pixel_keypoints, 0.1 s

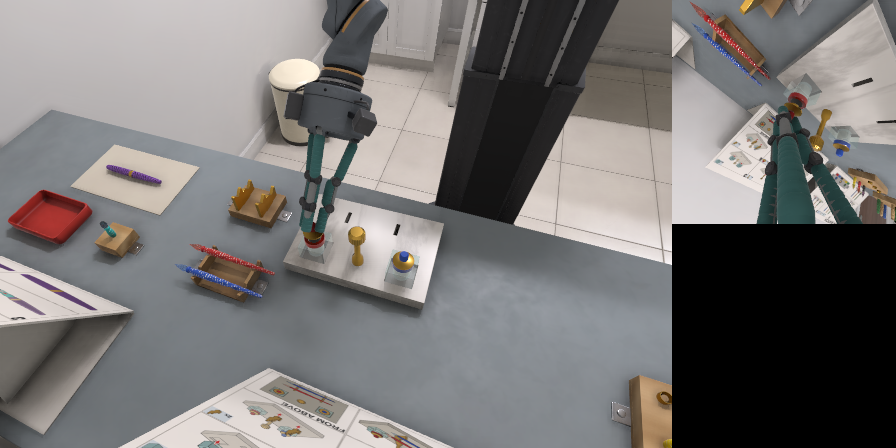R -38 -3 591, -22 96 20, 32 -12 94, 15. Camera 571, -6 -60 -80

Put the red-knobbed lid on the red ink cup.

R491386508472501520477498496
